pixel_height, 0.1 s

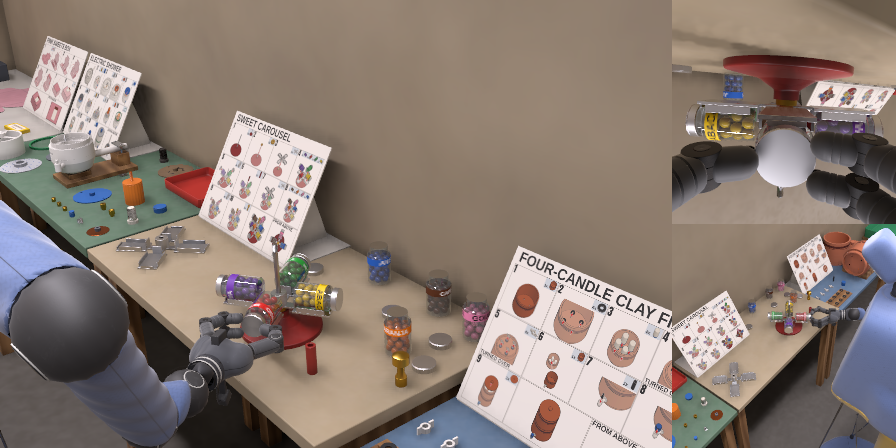R -194 818 1365, 32 11 94, -95 0 33, 34, tips 0 -29 159, 15 27 160, -15 27 160. Base. Camera 899, -2 41 91, 100 5 0

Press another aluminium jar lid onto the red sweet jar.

R253324081505500499485t500515493i500488495m500488495 B500500500
